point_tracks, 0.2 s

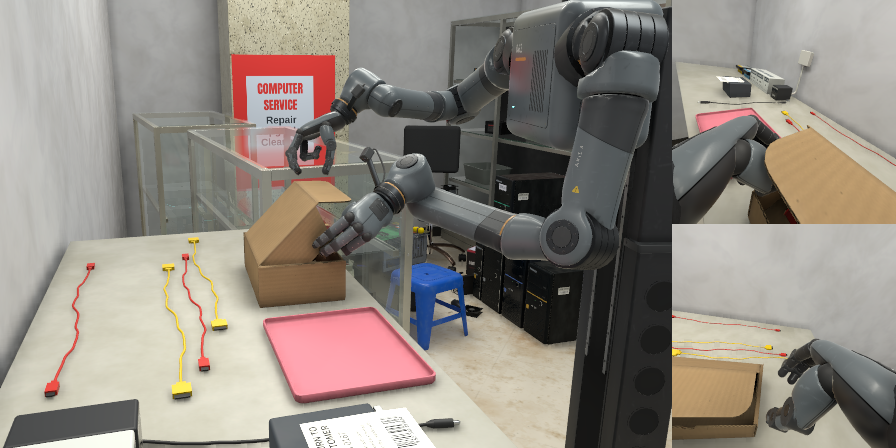R -54 -125 1335, -7 99 -14, -99 -5 12, 46, tips 17 15 124, 26 78 125, 6 78 125, -13 40 66. L -24 36 1100, -77 60 23, 11 -24 96, 0, tips 17 -38 123, 24 -54 124, 6 -52 124, -14 -43 57. Base. Camera 419, 0 -97 -25
0: (314.2, 114.1, 1.352)
1: (325.2, 167.0, 1.331)
2: (295.7, 165.8, 1.339)
3: (0.017, 0.015, 0.124)
4: (0.026, 0.078, 0.125)
5: (0.006, 0.078, 0.125)
6: (-0.013, 0.040, 0.066)
10: (373.6, 202.9, 1.073)
11: (322.7, 241.3, 1.110)
12: (321.3, 244.3, 1.091)
13: (0.017, -0.038, 0.123)
14: (0.024, -0.054, 0.124)
15: (0.006, -0.052, 0.124)
16: (-0.014, -0.043, 0.057)
base: (0.000, 0.000, 0.000)

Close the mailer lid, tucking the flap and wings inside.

0: (303.9, 98.4, 1.299)
1: (320.6, 153.9, 1.299)
2: (289.7, 154.5, 1.298)
6: (-0.013, 0.041, 0.066)
10: (373.2, 203.4, 1.072)
11: (322.5, 241.9, 1.111)
12: (321.1, 244.9, 1.091)
13: (0.019, -0.056, 0.116)
14: (0.023, -0.043, 0.120)
15: (0.006, -0.048, 0.122)
16: (-0.013, -0.043, 0.057)
